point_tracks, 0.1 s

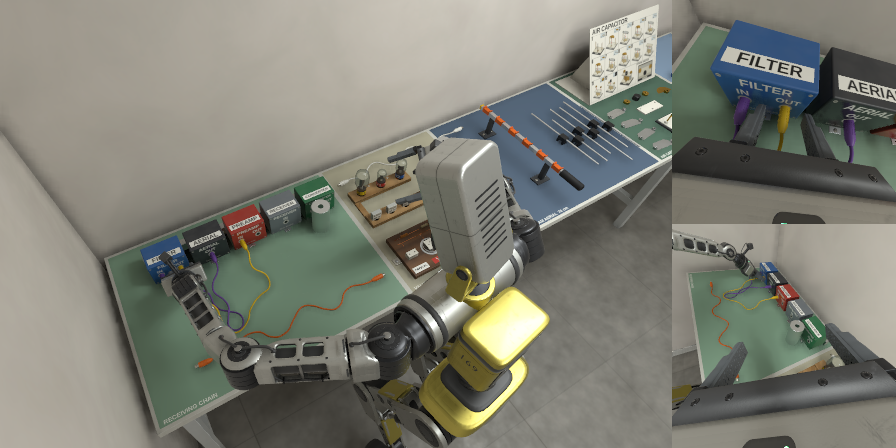R 161 -117 1174, -89 25 39, -14 -95 29, 110. L -451 137 1299, -39 -13 91, 87 -39 31, 50. Base. Camera 1156, 1 -61 -79
0: (440.0, 165.1, 1.127)
1: (400.2, 201.7, 1.156)
2: (391.3, 156.6, 1.193)
10: (183.9, 280.0, 1.189)
11: (192.5, 264.7, 1.310)
12: (169.0, 274.9, 1.288)
base: (0.000, 0.000, 0.000)

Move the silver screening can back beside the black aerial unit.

0: (440.0, 165.1, 1.128)
1: (400.1, 201.7, 1.156)
2: (391.3, 156.6, 1.193)
10: (184.4, 280.0, 1.182)
11: (193.0, 264.6, 1.303)
12: (169.4, 274.8, 1.281)
